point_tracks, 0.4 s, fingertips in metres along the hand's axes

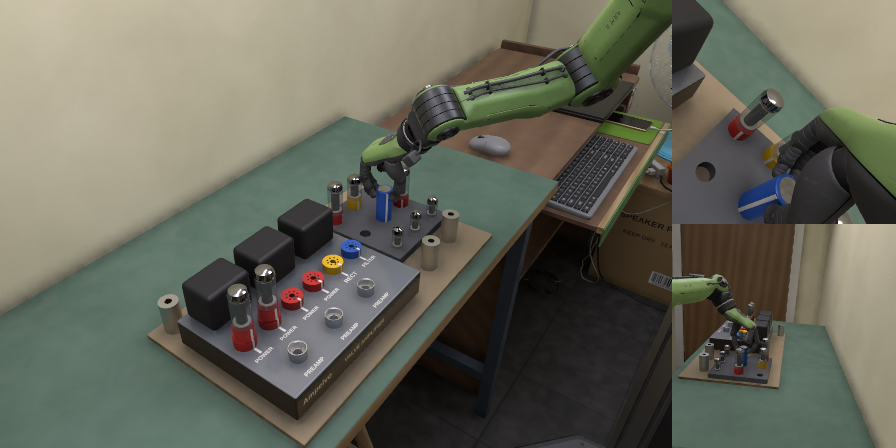R 91 -59 1061, 12 72 68, -81 -33 49, 24, tips 15 27 124, 23 66 125, 6 66 125, -10 40 62. Base. Camera 653, -1 -81 -58
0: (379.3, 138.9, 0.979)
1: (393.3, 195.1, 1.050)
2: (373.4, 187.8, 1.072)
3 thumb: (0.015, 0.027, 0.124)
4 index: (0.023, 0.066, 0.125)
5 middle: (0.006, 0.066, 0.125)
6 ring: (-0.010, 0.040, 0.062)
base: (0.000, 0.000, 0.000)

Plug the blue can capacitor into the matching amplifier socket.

0: (379.8, 120.5, 0.960)
1: (390.7, 177.8, 1.034)
2: (377.0, 173.1, 1.049)
3 thumb: (0.016, 0.037, 0.122)
4 index: (0.022, 0.060, 0.123)
5 middle: (0.006, 0.061, 0.123)
6 ring: (-0.010, 0.041, 0.057)
